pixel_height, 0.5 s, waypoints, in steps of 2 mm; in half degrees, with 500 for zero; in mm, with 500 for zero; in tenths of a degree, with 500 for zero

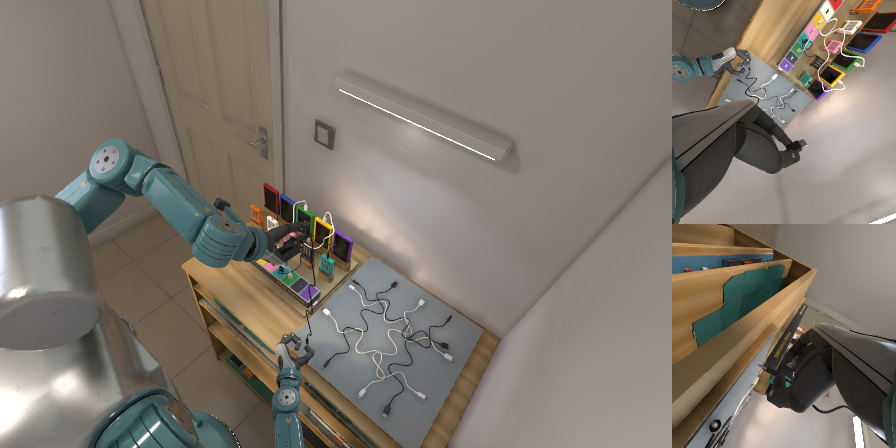R -2 991 479, 61 32 72, -77 2 64, 11, tips 18 29 107, 18 66 108, 6 43 75. L -15 565 525, 75 0 66, -5 -100 6, 3, tips 17 -33 124, 17 -58 125, 7 -45 63. Base. Camera 1843, 6 71 70, 100 -9 0

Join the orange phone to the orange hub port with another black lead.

R307337421508497490501t500500500i500500500m500500500 L305231639500500500497t502475491i504524489m500500500 B500500500
